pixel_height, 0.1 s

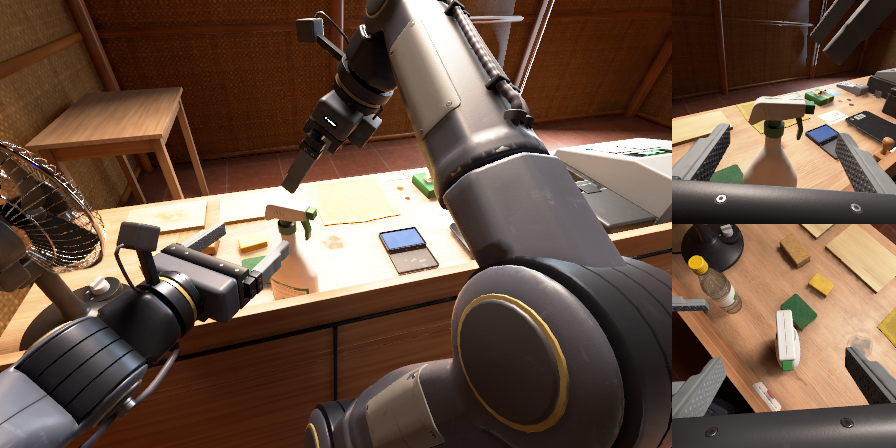R -36 223 418, -49 85 21, 39 0 92, 110. L -122 297 328, 38 17 91, 92 0 -38, 96. Camera 580, 0 63 78, 100 0 0

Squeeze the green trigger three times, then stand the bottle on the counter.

R313156366500500500500 L247240283500500500500
